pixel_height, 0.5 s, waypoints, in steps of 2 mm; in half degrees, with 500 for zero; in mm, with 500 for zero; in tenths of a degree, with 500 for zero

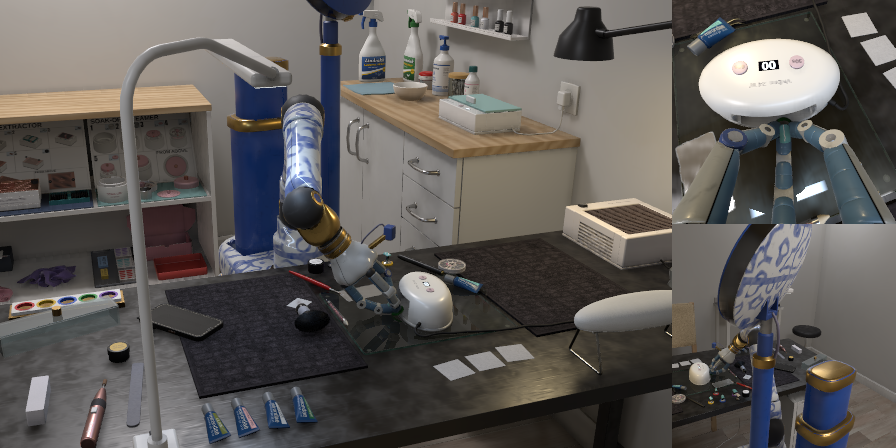R 106 642 1281, 65 76 1, -36 32 -88, 3, tips 0 -11 146, 9 6 147, -6 3 146. Base. Camera 1418, 0 35 94, 100 0 0

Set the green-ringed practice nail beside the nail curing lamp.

R390304387500500500506t500497500i502501500m497502500 B500500500
